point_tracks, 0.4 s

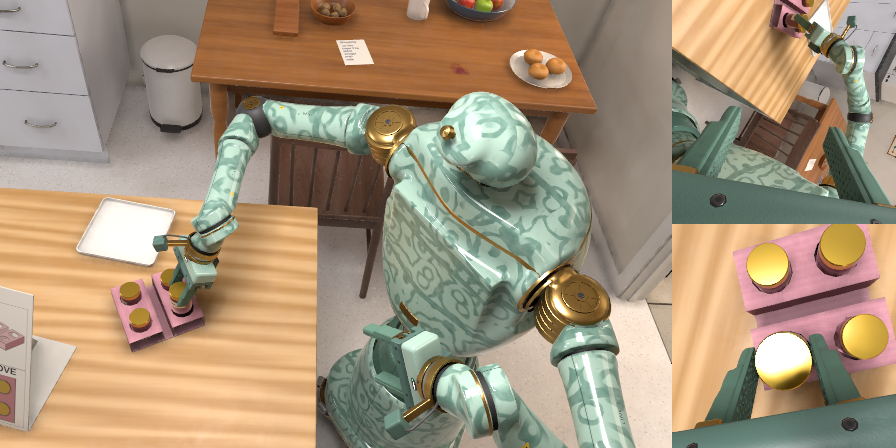R -334 144 1296, -47 70 54, -45 -71 54, 43. L 63 193 897, -55 -8 83, -23 -94 -25, 70. Base. Camera 1225, 11 -64 -76
0: (198.2, 252.8, 1.231)
1: (183.0, 302.2, 1.279)
2: (173.9, 279.4, 1.313)
10: (433.3, 377.9, 0.798)
11: (371.1, 326.5, 0.886)
12: (384.2, 380.5, 0.909)
base: (0.000, 0.000, 0.000)

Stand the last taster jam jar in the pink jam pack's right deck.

0: (199.4, 263.5, 1.259)
1: (183.7, 309.6, 1.309)
2: (176.2, 290.6, 1.338)
10: (433.6, 377.9, 0.798)
11: (371.3, 326.4, 0.886)
12: (384.4, 380.5, 0.909)
